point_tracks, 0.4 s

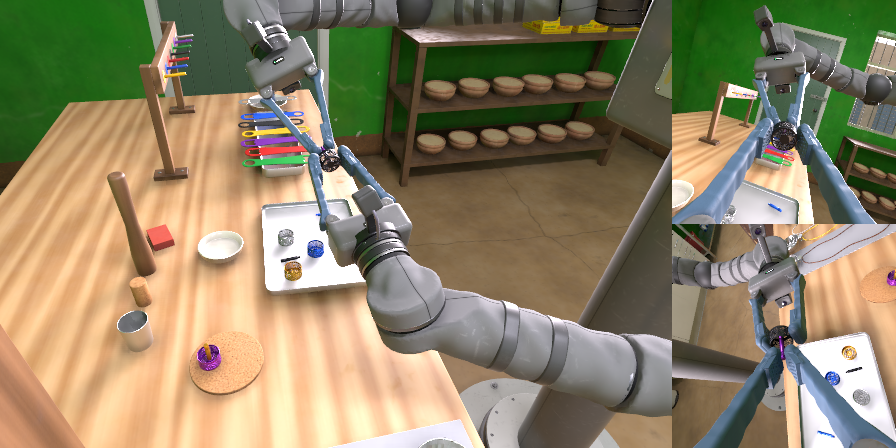R -22 -117 643, 44 89 -9, -89 45 3, 3. L -8 -89 619, -36 -74 57, 93 -29 22, 28. Camera 1308, 2 -80 -60
0: (286.2, 77.5, 0.653)
1: (327.4, 142.2, 0.642)
2: (313.6, 149.2, 0.643)
10: (362.2, 222.6, 0.550)
11: (344.7, 157.7, 0.624)
12: (313.7, 166.3, 0.613)

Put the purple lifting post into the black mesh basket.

0: (285.8, 77.0, 0.655)
1: (326.2, 141.9, 0.644)
2: (314.0, 148.2, 0.644)
10: (362.4, 221.2, 0.550)
11: (336.7, 168.2, 0.636)
12: (321.5, 153.7, 0.602)
